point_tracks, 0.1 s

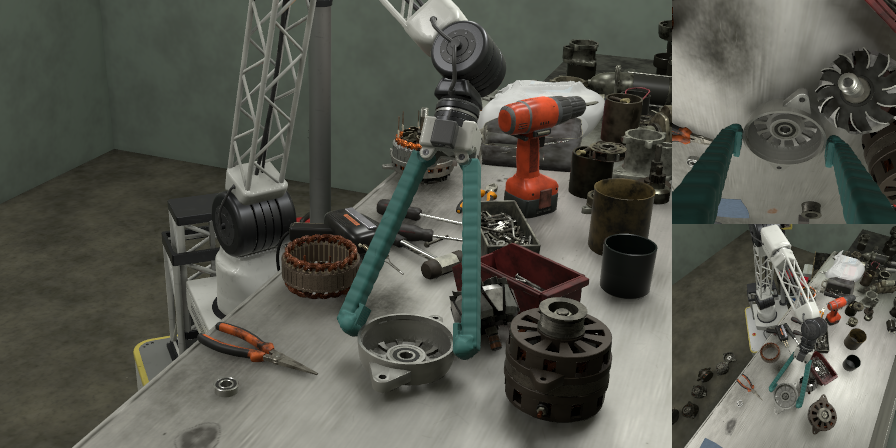R 98 150 1301, -24 95 -20, 92 15 -35, 135. Camera 715, 0 -91 -41
0: (425.3, 248.6, 1.325)
1: (354.1, 321.2, 1.329)
2: (461.0, 343.1, 1.274)

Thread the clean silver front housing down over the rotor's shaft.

0: (424.4, 245.7, 1.323)
1: (357.9, 319.5, 1.323)
2: (455.1, 339.3, 1.274)
